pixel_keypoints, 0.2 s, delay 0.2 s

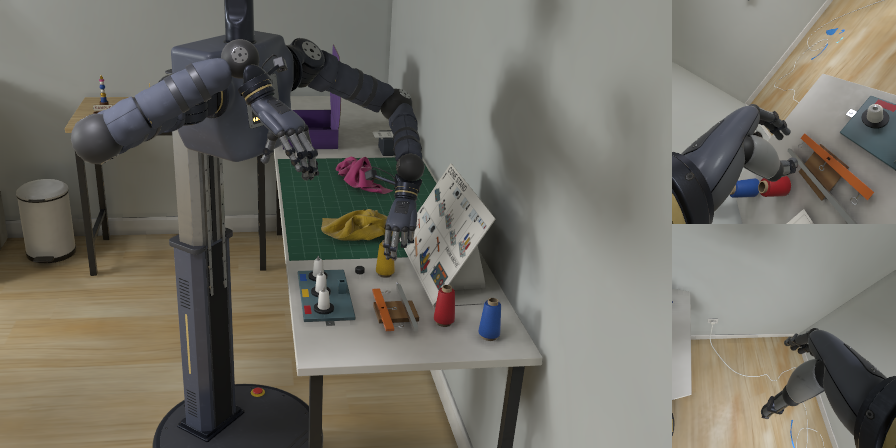R -92 -117 1530, -2 91 42, 83 25 -50, 96, tips 15 -12 123, 21 106 124, 4 106 125, -13 107 122, -28 104 102. L 149 69 2033, -3 90 42, 24 -41 88, 38, tips 15 -20 124, 24 -73 125, 7 -73 125, -10 -40 66, -21 -39 59. Base. Camera 1903, 2 -91 -42

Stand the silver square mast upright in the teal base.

R451322499428401499475421499 L559475499557532498554544501t500500500i500500500m500500500r500500500l500500500 B500500550
